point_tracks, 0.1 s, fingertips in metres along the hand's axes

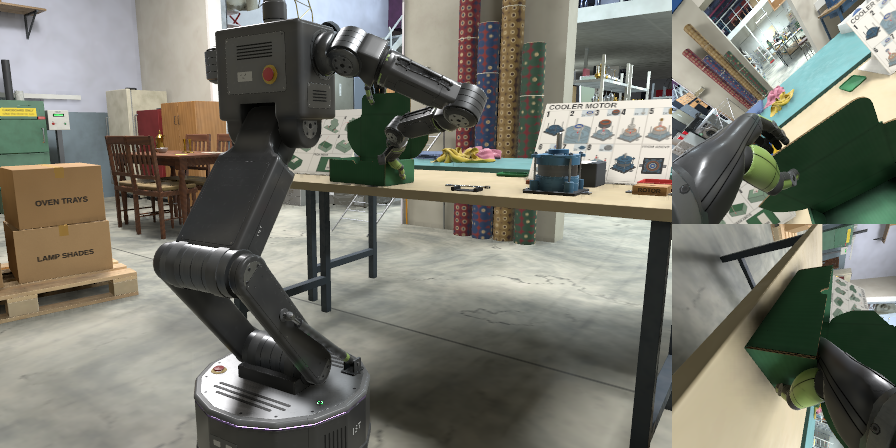R 214 -157 1743, 53 64 55, -67 -8 74, 3, tips 11 37 123, 17 55 123, 4 56 123, -12 56 121, -27 56 109. L 146 -445 1850, 20 91 36, -68 39 -62, 40, tips 15 -19 124, 21 -74 125, 4 -74 125, -13 -75 122, -28 -77 109. Base. Camera 968, -1 -98 -18
0: (381.4, 150.7, 1.676)
1: (401.4, 176.3, 1.734)
2: (396.1, 176.2, 1.751)
3 thumb: (0.011, 0.037, 0.123)
4 index: (0.017, 0.055, 0.123)
5 middle: (0.004, 0.056, 0.123)
6 ring: (-0.012, 0.056, 0.121)
7 little: (-0.027, 0.056, 0.109)
10: (370.2, 63.6, 1.807)
11: (370.7, 100.0, 1.832)
12: (381.2, 96.0, 1.869)
13 thumb: (0.015, -0.019, 0.124)
14 index: (0.021, -0.074, 0.125)
15 middle: (0.004, -0.074, 0.125)
16 ring: (-0.013, -0.075, 0.122)
17 little: (-0.028, -0.077, 0.109)
base: (0.000, 0.000, 0.000)

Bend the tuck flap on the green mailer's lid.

0: (382.2, 155.9, 1.677)
1: (402.5, 180.6, 1.736)
2: (398.0, 180.5, 1.751)
3 thumb: (0.020, 0.075, 0.102)
4 index: (0.020, 0.037, 0.115)
5 middle: (0.005, 0.049, 0.120)
6 ring: (-0.012, 0.052, 0.119)
10: (370.3, 63.6, 1.808)
11: (370.8, 100.0, 1.832)
12: (381.3, 96.0, 1.870)
